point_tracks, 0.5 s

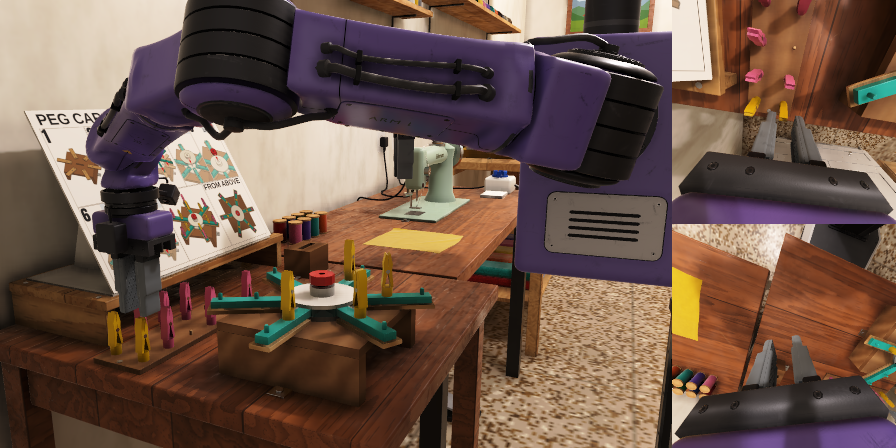R 127 -99 1095, 1 98 21, 7 21 -98, 24. L -258 104 762, 1 98 20, 89 8 -44, 24. Base. Camera 346, -1 -98 -21
0: (403.3, 105.6, 1.070)
1: (400.1, 169.1, 1.116)
2: (404.3, 171.9, 1.073)
10: (130.9, 212.3, 0.737)
11: (151.4, 304.4, 0.752)
12: (126.4, 299.8, 0.771)
base: (0.000, 0.000, 0.000)

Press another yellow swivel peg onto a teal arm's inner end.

0: (403.5, 105.6, 1.070)
1: (400.2, 169.1, 1.116)
2: (404.4, 171.8, 1.073)
10: (133.1, 227.2, 0.741)
11: (151.9, 318.8, 0.756)
12: (127.2, 313.3, 0.776)
